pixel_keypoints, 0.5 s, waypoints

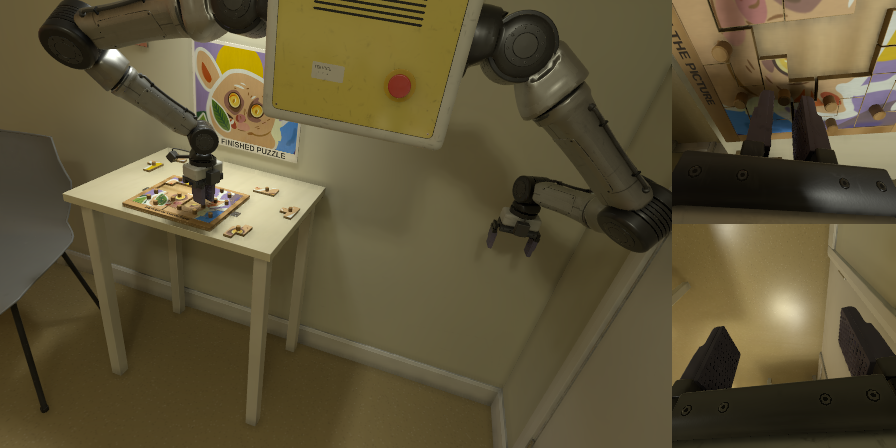R 484 61 1124, -14 86 49, 97 22 -11, 94. L -368 -74 1117, -14 86 49, 53 -35 77, 21. Base. Camera 1340, 14 -86 -49

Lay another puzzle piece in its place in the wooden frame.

R686475500 L388404455396466453378469461 B500500500
